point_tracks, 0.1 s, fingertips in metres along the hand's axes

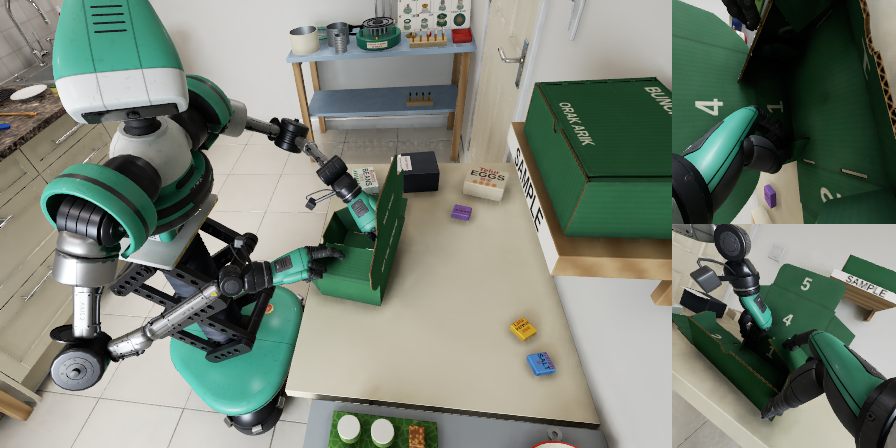R -32 105 921, 67 28 69, 69 -59 -43, 96, tips 15 -11 123, 24 101 126, 6 106 125, -10 40 66, -22 39 59. L 123 25 1022, 59 39 71, -29 -71 64, 0, tips 15 -39 123, 23 -52 124, 6 -50 125, -10 -43 56, -22 -42 51. Base. Camera 784, -11 -72 -69
0: (284.5, 254.9, 0.839)
1: (306.3, 278.1, 0.946)
2: (338.1, 252.7, 0.896)
3 thumb: (0.015, -0.011, 0.123)
4 index: (0.024, 0.101, 0.126)
5 middle: (0.006, 0.106, 0.125)
6 ring: (-0.010, 0.040, 0.066)
7 little: (-0.022, 0.039, 0.059)
10: (356.2, 214.1, 0.937)
11: (379.0, 229.7, 1.028)
12: (381.7, 235.0, 1.015)
13 thumb: (0.015, -0.039, 0.123)
14 index: (0.023, -0.052, 0.124)
15 middle: (0.006, -0.050, 0.125)
16 ring: (-0.010, -0.043, 0.056)
17 little: (-0.022, -0.042, 0.051)
base: (0.000, 0.000, 0.000)

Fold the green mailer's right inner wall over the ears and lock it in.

0: (285.9, 255.1, 0.842)
1: (309.3, 276.7, 0.946)
2: (336.2, 255.6, 0.905)
3 thumb: (0.018, 0.007, 0.125)
4 index: (0.025, 0.086, 0.129)
7 little: (-0.021, 0.039, 0.059)
10: (356.6, 215.7, 0.941)
11: (379.0, 231.0, 1.032)
12: (381.7, 236.3, 1.020)
13 thumb: (0.020, -0.072, 0.104)
14 index: (0.021, -0.043, 0.120)
15 middle: (0.005, -0.038, 0.118)
16 ring: (-0.010, -0.043, 0.055)
17 little: (-0.021, -0.041, 0.051)
